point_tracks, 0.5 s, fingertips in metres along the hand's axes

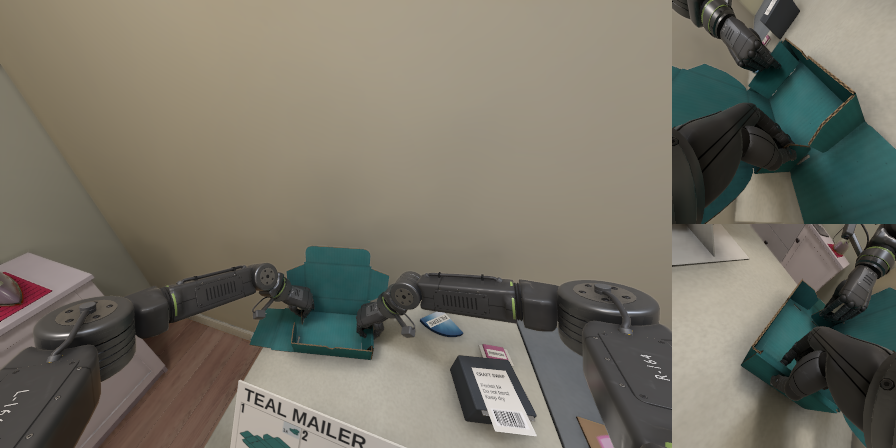R 94 308 622, 13 83 54, -98 3 19, 4, tips 13 28 103, 13 52 104, 5 38 52, -8 36 47, -18 35 43. L -99 272 676, -2 73 68, -100 -1 -2, 0, tips 13 -32 104, 18 -41 105, 3 -42 105, -12 -42 103, -24 -41 92. Base. Camera 1450, 0 -83 -55
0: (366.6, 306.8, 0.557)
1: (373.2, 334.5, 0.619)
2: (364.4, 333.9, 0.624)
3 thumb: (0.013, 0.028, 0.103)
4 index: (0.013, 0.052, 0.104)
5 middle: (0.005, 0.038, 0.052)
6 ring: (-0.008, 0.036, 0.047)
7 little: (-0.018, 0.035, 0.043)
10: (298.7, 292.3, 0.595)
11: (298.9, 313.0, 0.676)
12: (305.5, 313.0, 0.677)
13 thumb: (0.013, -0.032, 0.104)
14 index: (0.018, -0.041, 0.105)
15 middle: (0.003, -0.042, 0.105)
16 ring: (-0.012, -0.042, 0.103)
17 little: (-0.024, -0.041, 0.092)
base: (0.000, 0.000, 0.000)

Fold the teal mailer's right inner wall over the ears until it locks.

0: (366.8, 307.5, 0.560)
1: (372.8, 335.0, 0.622)
2: (365.5, 334.5, 0.626)
3 thumb: (0.018, 0.057, 0.089)
4 index: (0.019, 0.024, 0.088)
10: (296.3, 303.2, 0.583)
11: (298.0, 316.9, 0.677)
12: (304.7, 316.8, 0.677)
13 thumb: (0.018, -0.066, 0.084)
14 index: (0.015, -0.021, 0.094)
15 middle: (0.004, -0.033, 0.101)
16 ring: (-0.009, -0.034, 0.099)
17 little: (-0.022, -0.038, 0.091)
